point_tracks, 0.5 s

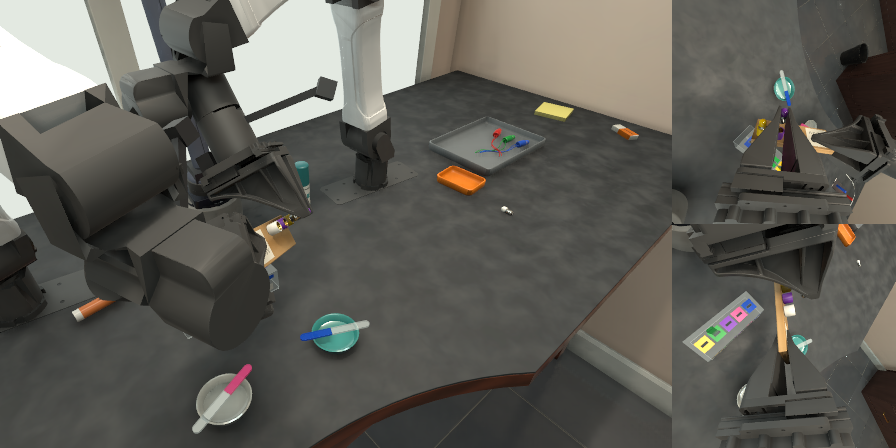R -90 22 470, 37 20 91, 87 -42 -27, 8. L -40 -20 516, 44 89 10, -20 20 -96, 9. Camera 447, 0 -79 -61
0: (178.1, 220.5, 0.361)
1: (244.4, 247.5, 0.473)
2: (265.0, 237.3, 0.466)
10: (257.5, 116.7, 0.505)
11: (299.3, 208.3, 0.503)
12: (305.7, 204.5, 0.530)

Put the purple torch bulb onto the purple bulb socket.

0: (178.3, 220.5, 0.361)
1: (247.4, 246.0, 0.472)
2: (262.1, 238.8, 0.467)
10: (246.2, 123.3, 0.509)
11: (289.2, 213.3, 0.509)
12: (294.5, 210.1, 0.532)
